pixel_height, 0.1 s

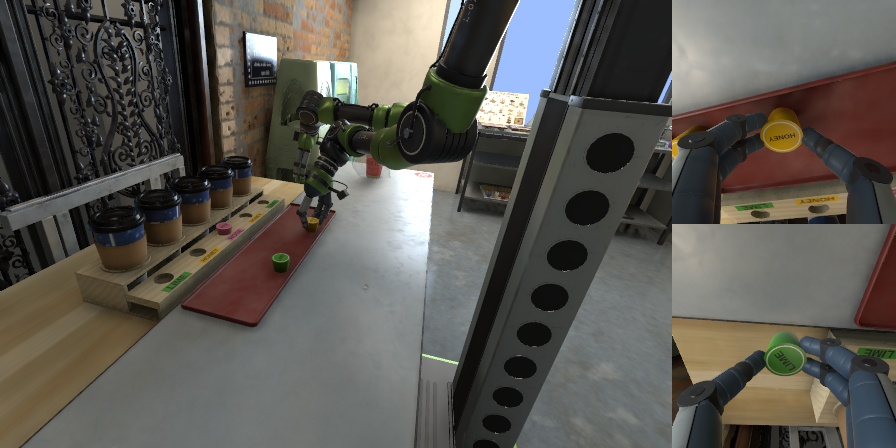R -94 355 1126, -17 98 2, -10 0 -100, 30, tips 0 -24 145, 12 23 146, -12 23 146. L -38 402 851, -14 98 10, -58 0 -81, 31, tips 0 24 144, 12 -24 146, -12 -24 146. Base. Camera 438, 3 43 90, 100 -7 0

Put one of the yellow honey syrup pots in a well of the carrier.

R300171083500500500485t500511497i500491498m500492498 L311219036500500500485t500492497i500507499m500508498 B500500500
